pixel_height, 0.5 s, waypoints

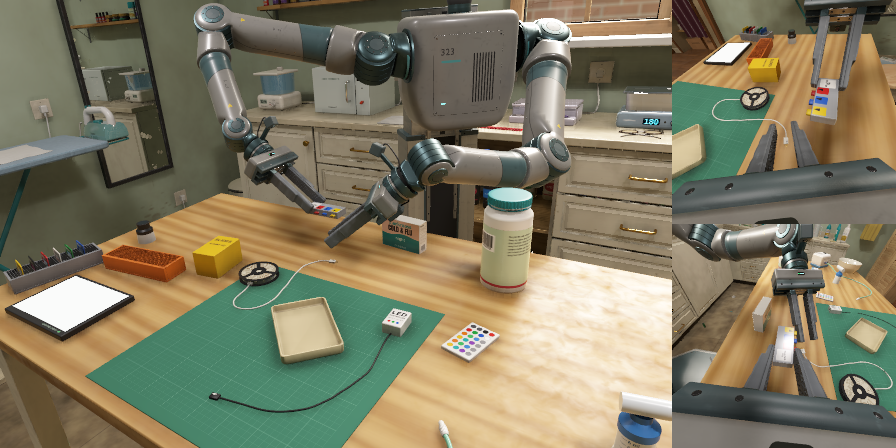R -77 383 1029, 68 56 -47, -57 0 -82, 35. L -34 425 929, -76 63 16, 20 0 98, 26. Camera 483, -3 39 92, 100 7 0

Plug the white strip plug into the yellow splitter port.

R313202100500500500490 L330256012499502501500
